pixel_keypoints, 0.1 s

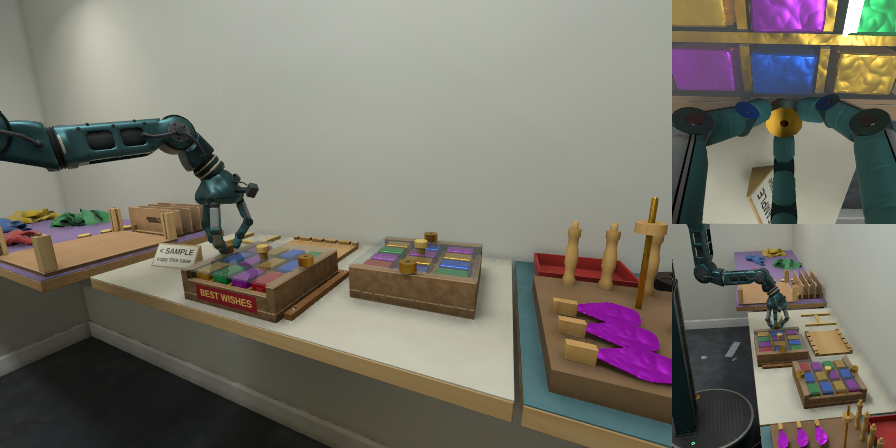R -242 44 685, 4 98 21, -84 15 -52, 24, tips 0 -20 152, 17 10 152, -17 10 152. Base. Camera 261, -4 -98 -21

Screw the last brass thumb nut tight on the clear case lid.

R383447500397527491383529509t500512495i484490491m516491491 B500500500
